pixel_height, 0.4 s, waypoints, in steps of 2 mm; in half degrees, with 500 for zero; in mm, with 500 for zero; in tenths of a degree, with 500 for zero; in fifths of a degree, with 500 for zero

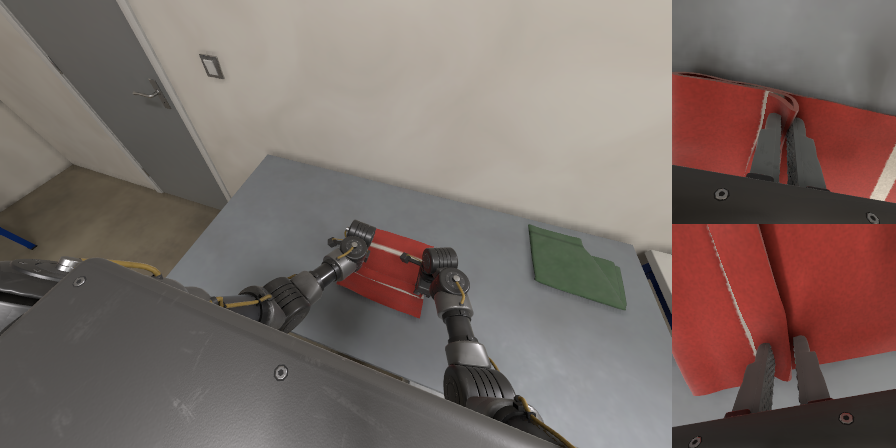R 285 804 304, 0 100 0, 38 0 93, 19. L 61 803 396, -7 100 2, 38 0 92, 8. Base. Head 20 54. Camera 1626, 0 81 58, 100 0 0

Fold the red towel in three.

R418283410500500500511 L353259410500500500522 B500500500 E499500
